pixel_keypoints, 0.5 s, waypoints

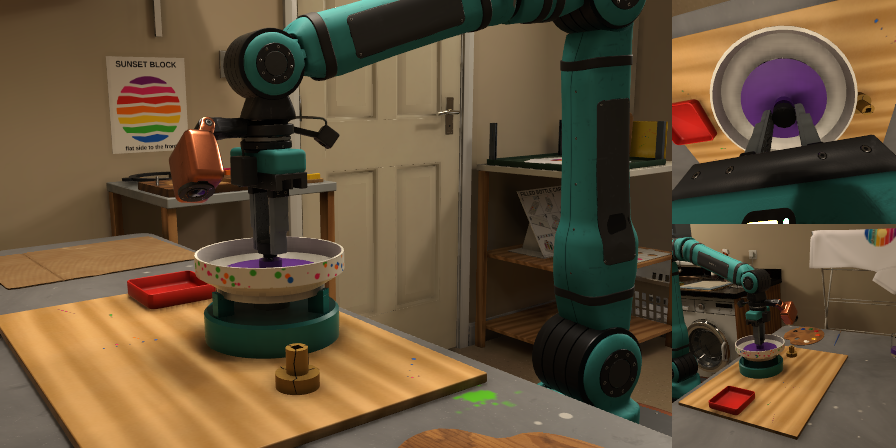R -85 24 896, 2 98 17, 61 13 -78, 31. Camera 316, -2 -98 -18

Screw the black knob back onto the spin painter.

R430388501435521504430532498
